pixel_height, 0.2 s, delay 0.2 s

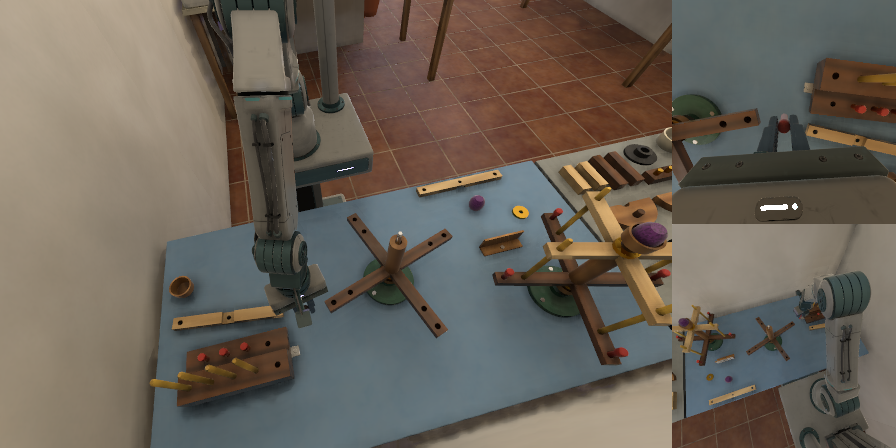R -99 653 193, 5 99 -14, -90 -1 -43, 16. Base. Camera 799, -4 84 54, 100 5 0

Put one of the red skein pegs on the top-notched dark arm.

R329297151501489500484 B500500500
